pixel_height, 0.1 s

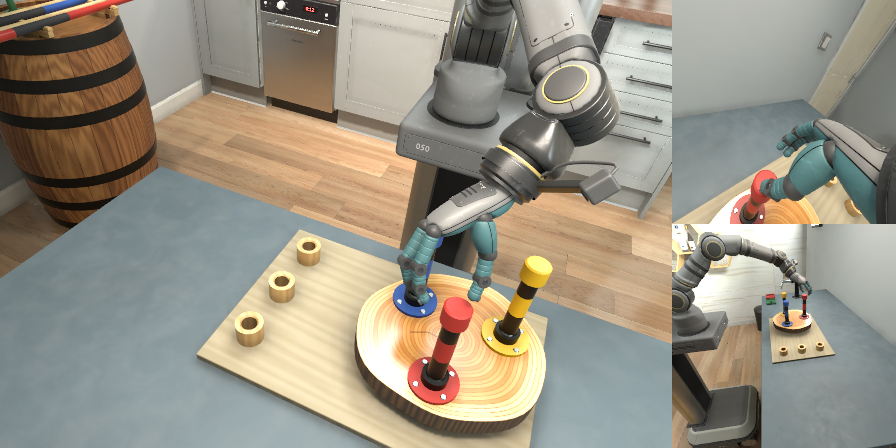R 135 353 322, 1 91 -40, -100 -1 -4, 42, tips 13 12 105, 20 66 106, 5 67 105. Base. Camera 577, 4 64 76, 100 -6 0

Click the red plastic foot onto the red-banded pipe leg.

R438290226519499500501t500500500i501501500m500500500
